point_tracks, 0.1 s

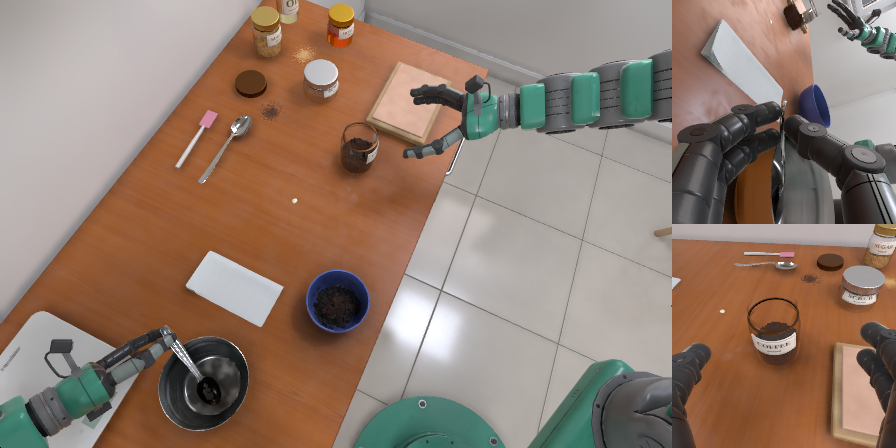R 149 -189 791, -89 2 45, 19 -89 42, 116, tips 0 -67 146, 12 66 147, -12 66 147. L -268 183 659, 71 -42 56, 57 -12 -81, 1, tips 0 8 146, 12 -10 146, -12 -10 146. Camera 774, 6 -41 -91
0: (481.8, 113.7, 0.736)
1: (410.4, 152.1, 0.762)
2: (418.7, 94.8, 0.819)
3: (0.000, -0.067, 0.146)
4: (0.012, 0.066, 0.147)
5: (-0.012, 0.066, 0.147)
10: (82.8, 389.7, 0.592)
11: (164.8, 340.9, 0.650)
12: (161.6, 339.4, 0.667)
13: (0.000, 0.008, 0.146)
14: (0.012, -0.010, 0.146)
15: (-0.012, -0.010, 0.146)

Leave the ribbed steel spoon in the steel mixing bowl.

0: (481.7, 113.7, 0.736)
1: (410.3, 152.2, 0.762)
2: (418.6, 94.8, 0.819)
5: (-0.012, 0.067, 0.147)
10: (82.9, 389.7, 0.592)
11: (165.4, 341.1, 0.647)
12: (161.1, 339.1, 0.670)
13: (0.000, 0.014, 0.146)
14: (0.012, -0.015, 0.146)
15: (-0.012, -0.015, 0.146)
